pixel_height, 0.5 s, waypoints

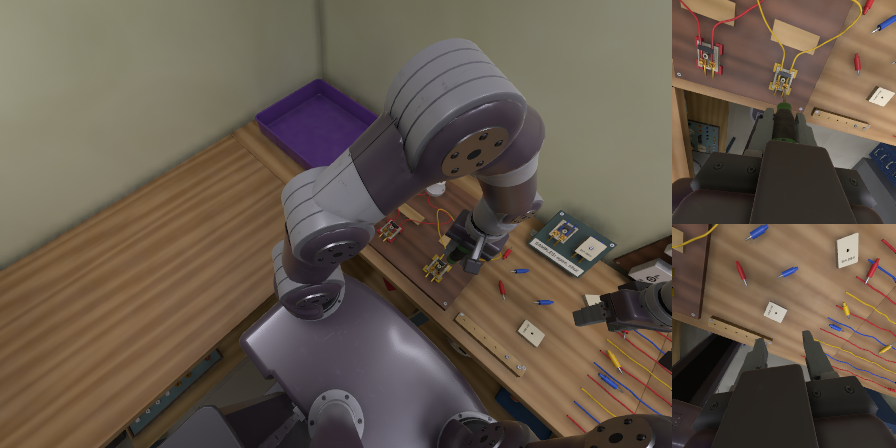R 517 572 94, 1 100 0, 99 -1 -17, 52. L 276 583 242, 1 100 0, 78 0 -63, 30. Base. Camera 744, 0 88 48, 100 0 0

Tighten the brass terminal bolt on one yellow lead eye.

R596320172 L456251160500635500491 B500500500
